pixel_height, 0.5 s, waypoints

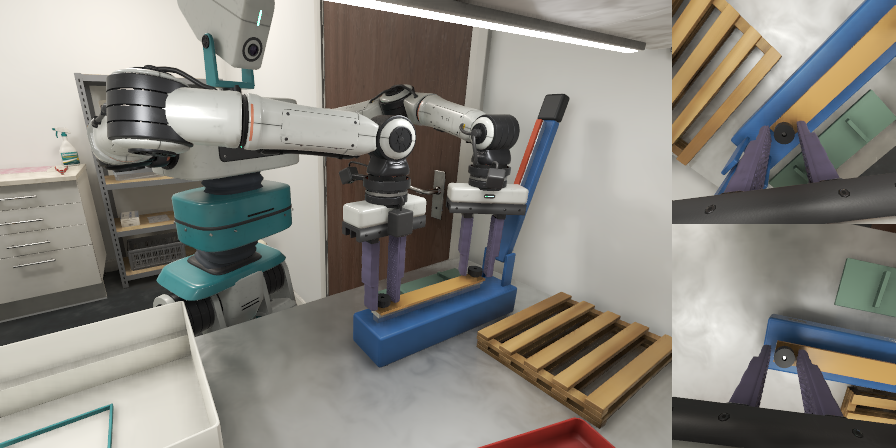R 75 292 497, 0 100 0, 85 0 52, 36. L 273 293 604, 0 100 0, -99 0 15, 36. Base. Camera 398, 0 31 95, 100 1 0

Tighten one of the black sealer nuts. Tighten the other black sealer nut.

R381296105500557500484 L474267105500557499484 B500500500
